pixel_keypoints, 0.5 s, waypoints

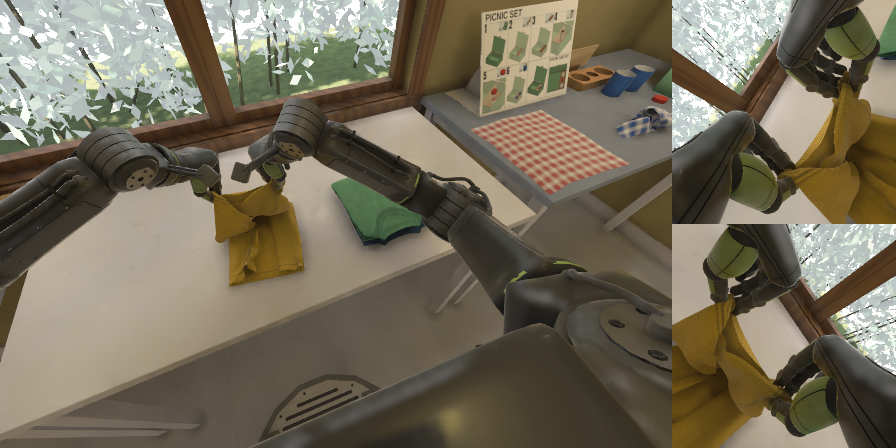R -136 -94 589, 1 50 87, -72 -60 35, 2, tips 16 33 123, 21 52 124, 5 48 126, -13 47 122, -28 49 109. L -255 -68 569, -4 51 86, -18 84 -51, 1, tips 14 -31 123, 18 -48 125, 5 -47 126, -13 -47 122, -27 -49 109. Base. Head -20 52. Camera 545, 0 -61 -79

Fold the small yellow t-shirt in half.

R421356546437422540432416536t501515495i499492496m500494497r500501500l500500500 L355368547377436542380429535t502482494i502512495m499505497r500500500l500500500 B462500500
